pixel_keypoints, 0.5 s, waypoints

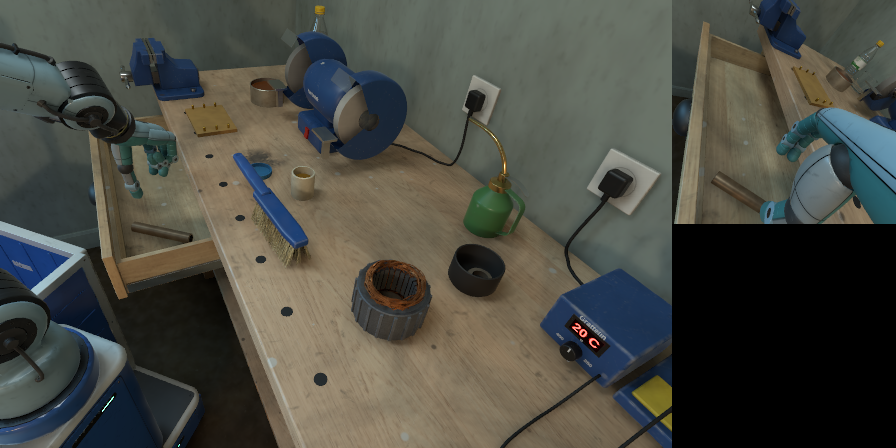R -391 -93 819, -9 76 65, 17 -63 76, 63, tips 18 15 148, 29 96 150, 7 97 149, -12 48 79, -26 47 71. Camera 1378, 9 -76 -64

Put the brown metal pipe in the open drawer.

R277231363275356349312314402t500479500i500521500m500521500r500500500l500500500
